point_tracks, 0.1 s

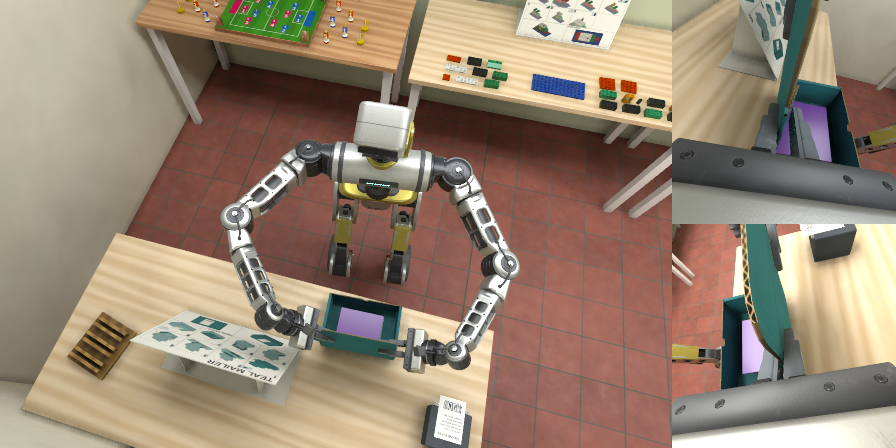R -12 321 1187, 77 40 50, -20 89 -41, 3. L 136 353 1197, -88 4 48, 21 -87 45, 14. Base. Camera 2188, -2 -43 -90
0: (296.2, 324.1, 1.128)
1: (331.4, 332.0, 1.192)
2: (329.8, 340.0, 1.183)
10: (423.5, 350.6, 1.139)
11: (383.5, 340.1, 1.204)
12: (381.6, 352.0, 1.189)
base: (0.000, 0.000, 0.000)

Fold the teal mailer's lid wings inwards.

0: (296.3, 324.4, 1.131)
1: (331.3, 332.7, 1.195)
2: (329.9, 339.7, 1.187)
10: (421.9, 350.5, 1.140)
11: (381.5, 342.7, 1.201)
12: (380.4, 349.7, 1.192)
